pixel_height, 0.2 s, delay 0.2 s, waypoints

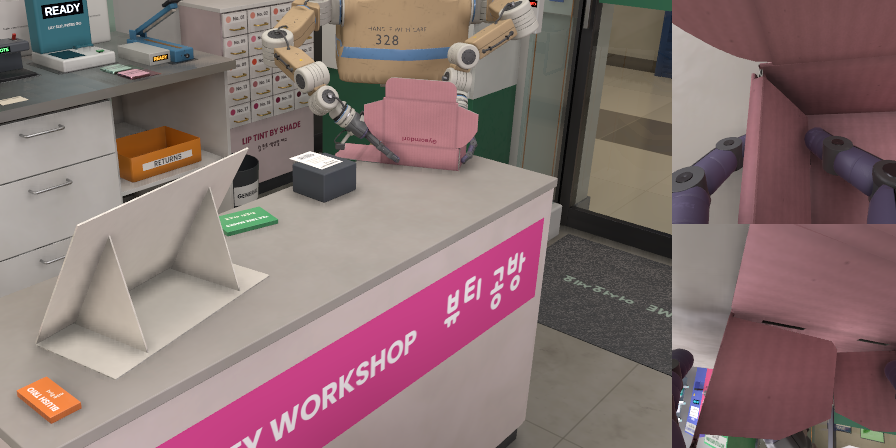R 158 747 2136, 80 60 2, -5 4 100, 126, tips 0 -73 146, 0 79 142. L 330 751 2077, -5 73 -68, -96 15 22, 24, tips 0 23 146, 0 -18 146. Base. Camera 775, 0 41 91, 100 0 0

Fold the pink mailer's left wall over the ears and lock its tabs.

R391149028500501501500t500495498i500505498 L455158024499503497476t500482493i500529486 B500501499
